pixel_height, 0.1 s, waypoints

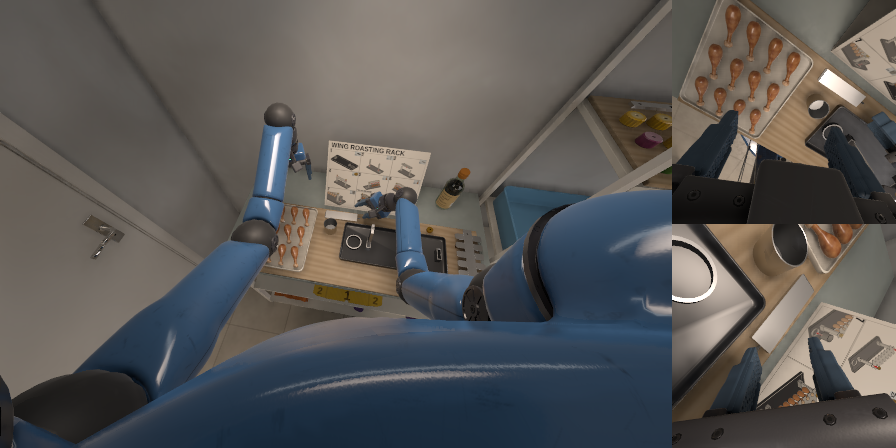R 111 796 527, -58 76 28, -57 -63 53, 50. L -144 588 524, 0 100 0, 97 0 24, 94. Base. Head -14 60. Camera 904, 0 87 50, 100 0 0

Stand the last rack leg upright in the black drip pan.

R352208101466535505500 L293177316 B500500500 E499499
